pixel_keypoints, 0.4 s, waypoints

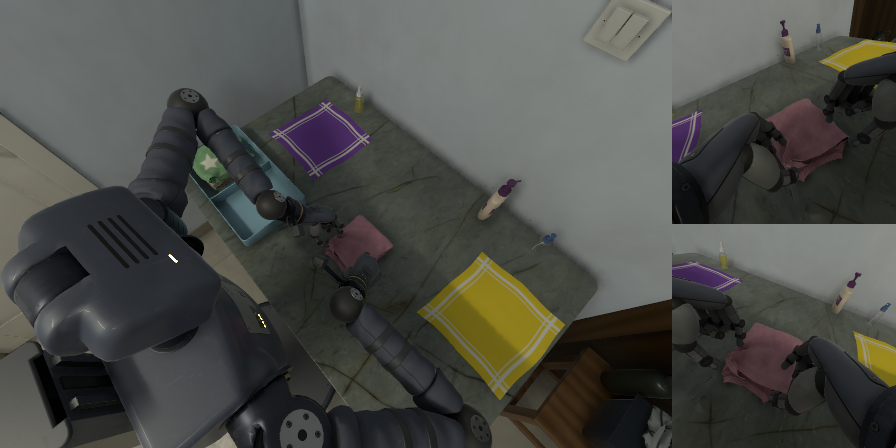R 48 117 838, -22 14 97, 74 -63 25, 23, tips 15 21 125, 15 73 125, 6 43 74, -10 40 66, -21 39 59. L -15 42 877, 24 68 70, -84 50 -20, 23, tips 15 -20 124, 15 -73 125, 6 -44 74, -10 -40 66, -21 -39 60. Base. Camera 876, -2 -44 -90

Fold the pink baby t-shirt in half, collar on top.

R539545498513560488526543498t500500500i500500500m500500500r500500500l501500500 L493464494491518486506507495t500500500i500500500m500501499r500500500l500500500 B500500500
